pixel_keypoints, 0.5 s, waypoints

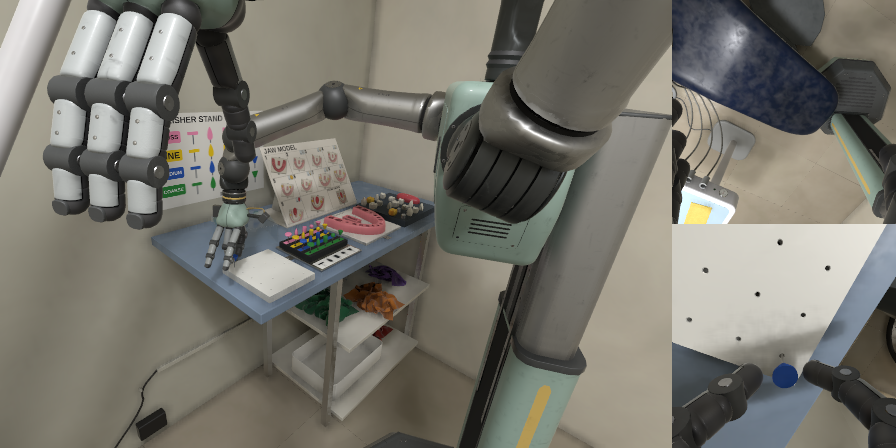R -273 82 953, -7 95 29, -16 27 -95, 26, tips 0 -24 144, 23 101 130, 0 20 146, -23 101 130. L -101 -44 250, -7 92 39, 25 -36 90, 126, tips 0 76 145, 23 -74 147, 0 -74 147, -23 -74 147. Base. Camera 520, 7 -92 -39

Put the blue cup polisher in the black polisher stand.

R398480500401540496396548504t500503501i500502499m500497500r500502499 L339119501407382501272449501 B500500500
